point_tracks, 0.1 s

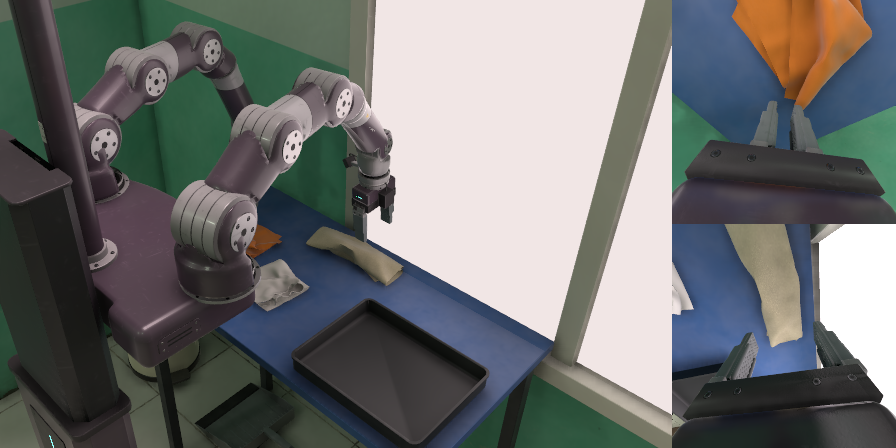R 87 4 1605, 3 79 62, 68 -47 56, 78. L -222 -61 1798, -5 82 57, -99 1 -11, 21. Base. Camera 1041, 1 -82 -58
0: (372.9, 181.8, 1.531)
1: (358.6, 235.2, 1.578)
2: (386.7, 215.0, 1.633)
10: (247.7, 158.4, 1.730)
11: (240.3, 199.3, 1.796)
12: (256.6, 199.1, 1.801)
base: (0.000, 0.000, 0.000)

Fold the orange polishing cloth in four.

0: (372.9, 181.7, 1.531)
1: (358.6, 235.2, 1.578)
2: (386.7, 214.9, 1.633)
10: (248.0, 159.5, 1.731)
11: (240.7, 200.3, 1.797)
12: (256.9, 200.2, 1.802)
